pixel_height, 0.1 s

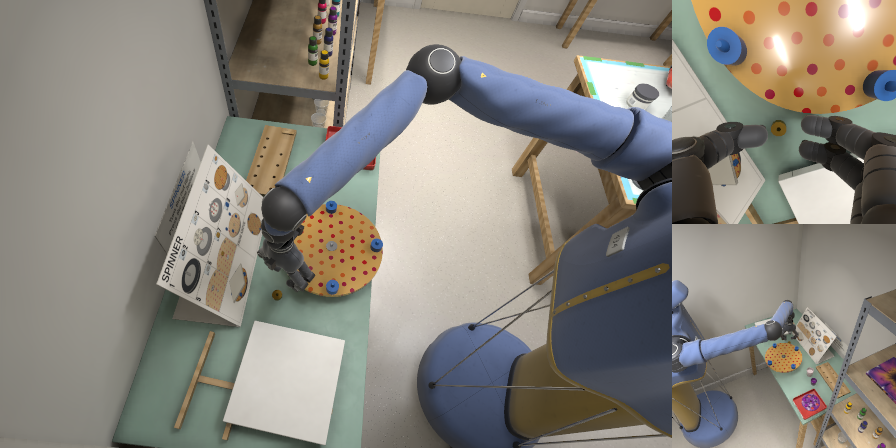R -77 1015 448, 1 100 0, 82 -1 -57, 34, tips 0 -29 158, 15 27 160, -15 28 160. Base. Camera 1114, 5 85 52, 100 -6 0

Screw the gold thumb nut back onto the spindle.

R278285060500520501500t500500500i500500500m500499500 B500500500
